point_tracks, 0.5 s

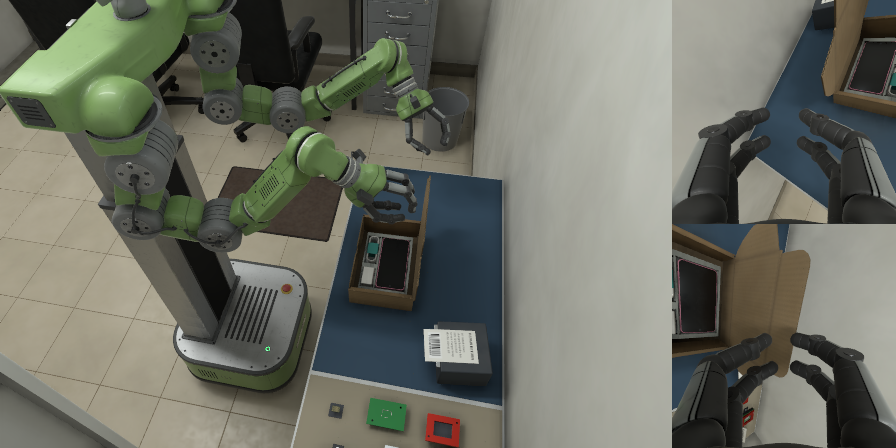R 146 -37 1034, 77 39 50, 63 -54 -56, 19, tips 18 -20 145, 18 15 144, -18 15 144, -18 -15 144. L 256 -206 1258, 49 86 17, -87 46 21, 32, tips 19 24 147, 18 -24 147, -18 -24 147, -18 24 147. Base. Camera 1091, -5 -62 -79
0: (361.5, 181.0, 0.975)
1: (396.8, 210.6, 1.045)
2: (409.9, 200.3, 1.023)
3: (0.018, -0.020, 0.145)
4: (0.018, 0.015, 0.144)
5: (-0.018, 0.015, 0.144)
6: (-0.018, -0.015, 0.144)
10: (412.1, 102.5, 1.238)
11: (424.5, 148.7, 1.264)
12: (442.5, 139.0, 1.253)
13: (0.019, 0.024, 0.147)
14: (0.018, -0.024, 0.147)
15: (-0.018, -0.024, 0.147)
16: (-0.018, 0.024, 0.147)
base: (0.000, 0.000, 0.000)

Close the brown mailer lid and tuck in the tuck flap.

0: (387.0, 180.7, 0.964)
1: (430.9, 201.8, 1.024)
2: (444.3, 185.1, 0.990)
3: (0.018, -0.024, 0.147)
4: (0.018, 0.024, 0.147)
5: (-0.018, 0.024, 0.147)
6: (-0.018, -0.023, 0.147)
10: (422.3, 118.9, 1.239)
11: (431.5, 165.3, 1.269)
12: (450.3, 157.4, 1.248)
